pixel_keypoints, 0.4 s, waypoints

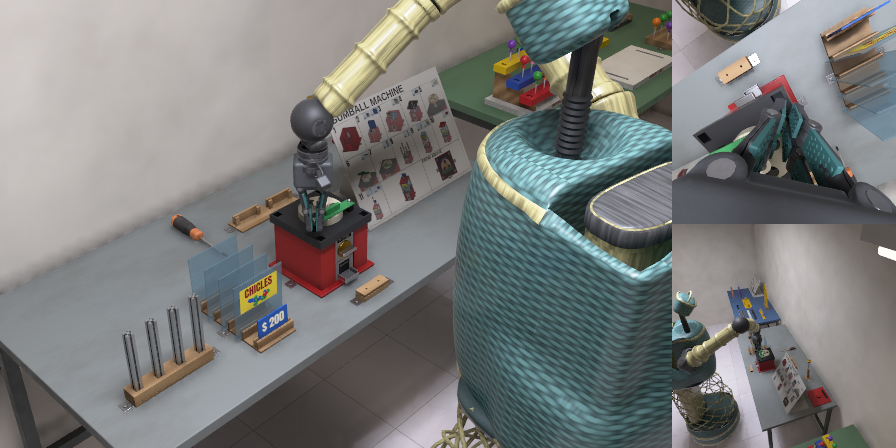R -47 -12 1842, 0 84 54, -100 1 -1, 8. Base. Camera 1191, 0 -83 -55

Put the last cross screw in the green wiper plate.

R474417501479492499471489503
